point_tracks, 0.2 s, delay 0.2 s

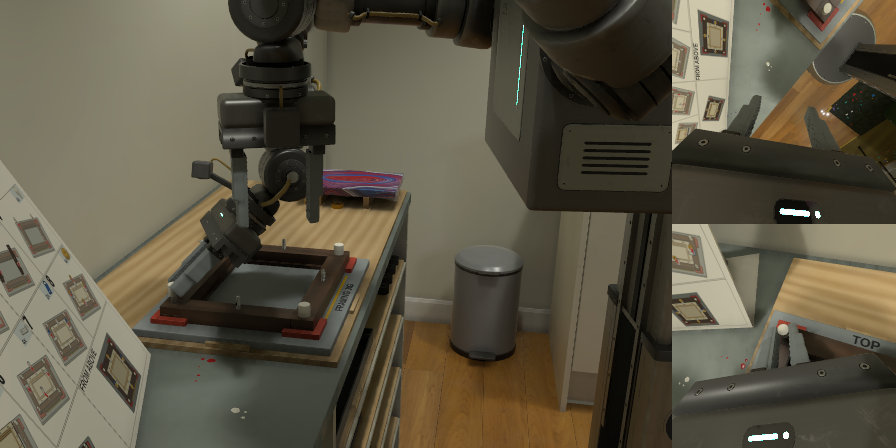R -211 79 1013, -70 72 1, -31 -31 90, 14. L -60 -13 773, -1 95 32, 97 -7 21, 62. Base. Camera 472, 1 -95 -32
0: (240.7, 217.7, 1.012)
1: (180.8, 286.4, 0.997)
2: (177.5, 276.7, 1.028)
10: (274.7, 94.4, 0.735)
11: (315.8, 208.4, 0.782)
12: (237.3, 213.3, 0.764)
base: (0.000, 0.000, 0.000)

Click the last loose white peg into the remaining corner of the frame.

0: (239.6, 228.7, 1.018)
1: (179.9, 295.7, 1.009)
2: (177.9, 289.9, 1.027)
10: (274.3, 94.5, 0.735)
11: (315.4, 208.6, 0.782)
12: (237.0, 213.5, 0.764)
